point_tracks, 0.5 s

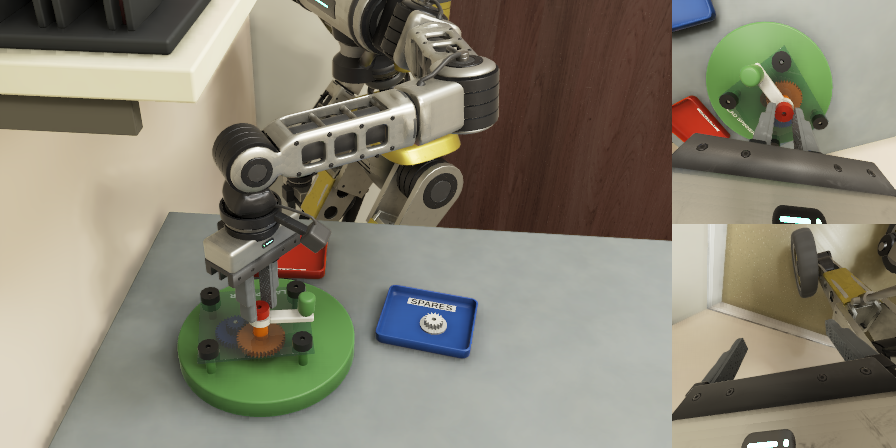R -93 -11 1873, 0 82 58, 45 51 -73, 110. L -96 100 874, 0 82 58, -64 44 -63, 24. Base. Camera 1532, 0 -82 -58
0: (298.8, 180.7, 1.804)
1: (290.1, 206.9, 1.920)
2: (310.4, 231.8, 1.826)
10: (251.2, 224.4, 0.804)
11: (244.8, 312.3, 0.860)
12: (270.1, 294.2, 0.887)
base: (0.000, 0.000, 0.000)

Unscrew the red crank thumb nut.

0: (298.8, 180.7, 1.804)
1: (290.0, 206.8, 1.920)
2: (310.4, 231.8, 1.826)
10: (251.0, 224.7, 0.804)
11: (260.4, 308.1, 0.866)
12: (254.6, 298.3, 0.881)
